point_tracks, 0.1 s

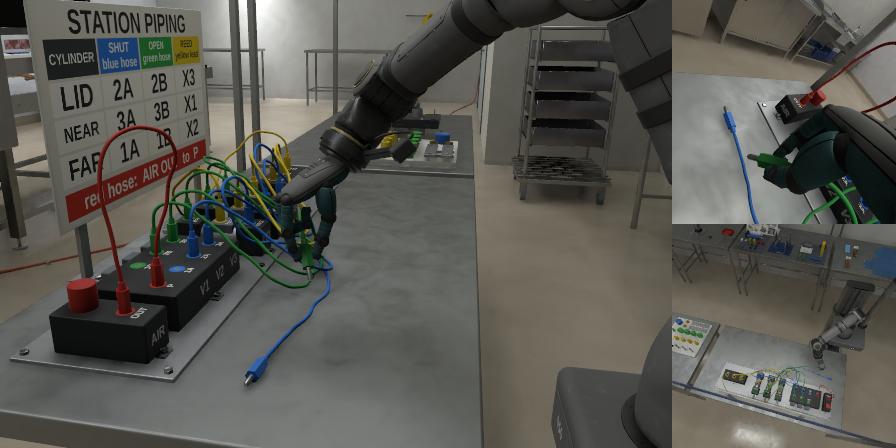R -36 33 707, 1 98 21, -95 7 -29, 3, tips 12 28 104, 13 50 105, 6 38 52. Base. Camera 357, 0 -95 -31
0: (303.4, 150.0, 0.682)
1: (314.6, 249.6, 0.710)
2: (296.0, 251.2, 0.704)
3: (0.012, 0.028, 0.104)
4: (0.013, 0.050, 0.105)
5: (0.006, 0.038, 0.052)
base: (0.000, 0.000, 0.000)

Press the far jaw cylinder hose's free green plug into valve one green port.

0: (285.6, 140.8, 0.666)
1: (290.8, 236.4, 0.717)
2: (274.7, 237.7, 0.711)
3: (0.014, 0.039, 0.101)
4: (0.015, 0.040, 0.102)
5: (0.006, 0.037, 0.052)
